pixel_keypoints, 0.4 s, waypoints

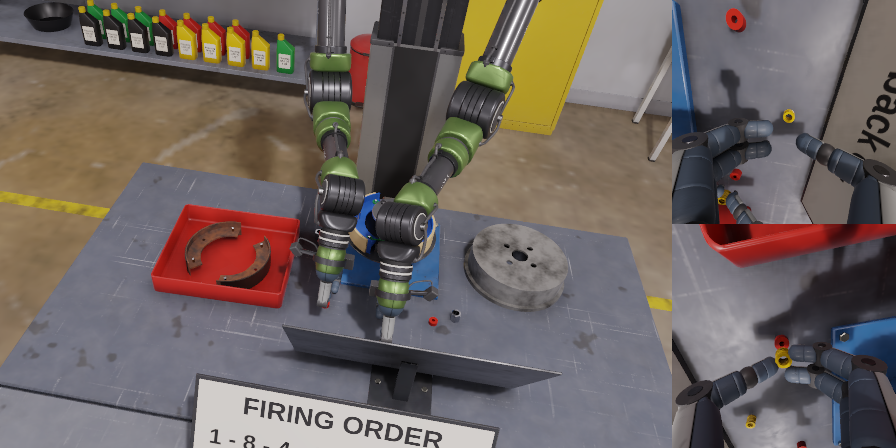R -16 148 1225, -5 69 72, 23 -69 69, 7, tips 0 -14 129, 12 13 131, -12 7 130. L 96 204 1154, -7 70 72, -9 71 -70, 22, tips 0 20 130, 12 -19 130, -12 -19 130. Base. Camera 1821, 7 -74 -67

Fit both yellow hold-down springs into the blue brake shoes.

R494548500490608502493597498t500501499i500497499m500501500 L551617517540683515547655517t500500499i500500500m500500500 B500500500
